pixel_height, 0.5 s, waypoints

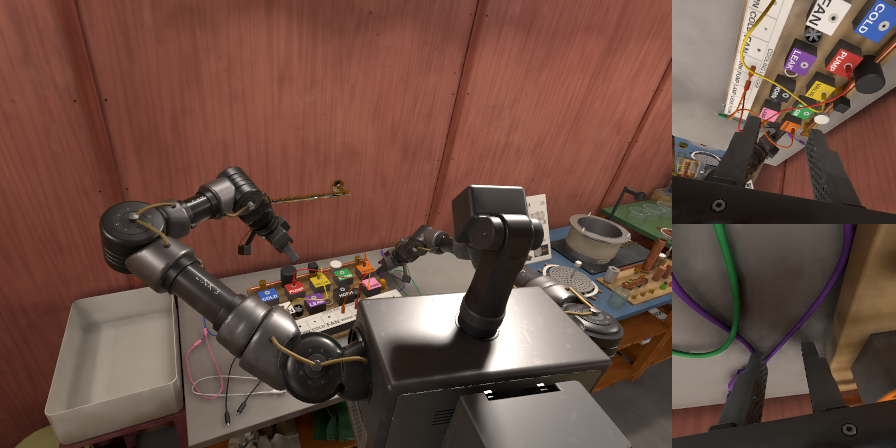R 248 903 1180, -32 83 46, -82 0 -57, 31. L -87 610 852, 41 85 31, -61 0 79, 40. Camera 922, 4 51 86, 100 -7 0

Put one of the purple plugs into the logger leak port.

R381270016500500501500 L288252312
